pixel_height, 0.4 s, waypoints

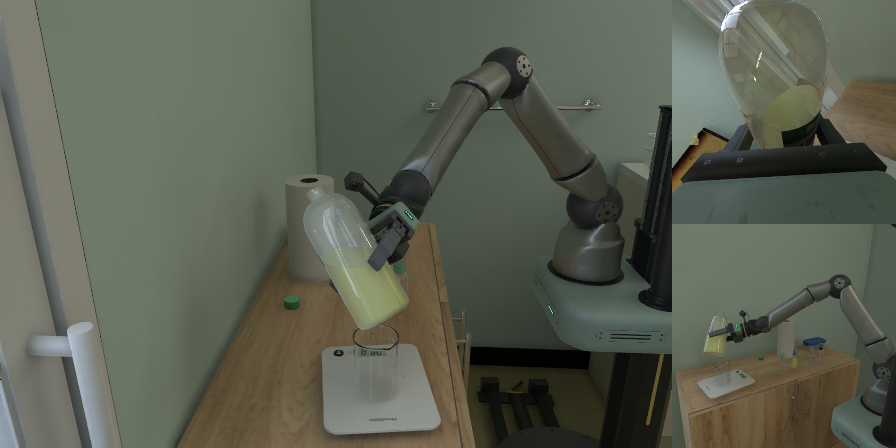R 22 329 709, -43 25 -87, -62 61 49, 77. Base. Camera 556, -1 34 94, 100 2 0

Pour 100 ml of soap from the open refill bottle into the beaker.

R414301203478498475496 B500500500
